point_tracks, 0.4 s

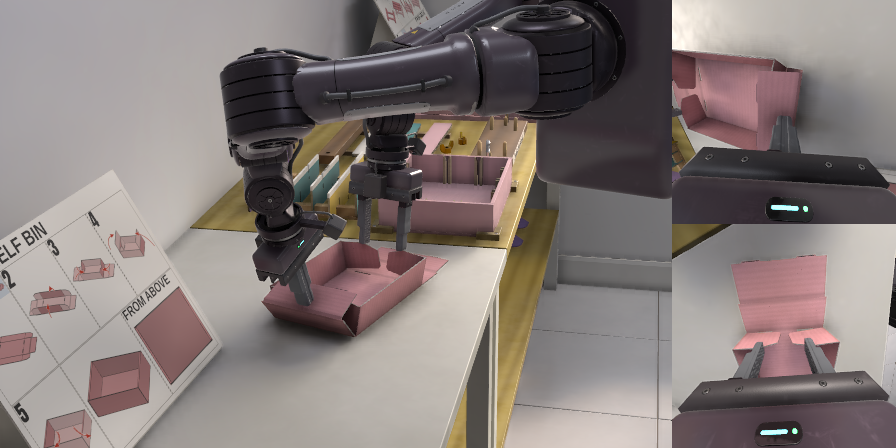R 77 25 1834, -4 97 25, 85 16 -50, 58. L -47 106 1649, 21 77 60, -48 62 -62, 0. Base. Camera 750, -4 -93 -36
0: (385.5, 166.4, 1.804)
1: (361.3, 234.4, 1.853)
2: (402.9, 242.3, 1.815)
10: (283.2, 232.6, 1.577)
11: (299.6, 299.2, 1.643)
12: (306.3, 290.2, 1.656)
base: (0.000, 0.000, 0.000)

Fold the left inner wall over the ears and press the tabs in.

0: (387.8, 173.2, 1.809)
1: (363.7, 240.8, 1.858)
2: (405.2, 248.8, 1.819)
10: (284.9, 231.7, 1.580)
11: (301.1, 298.5, 1.646)
12: (308.1, 289.0, 1.659)
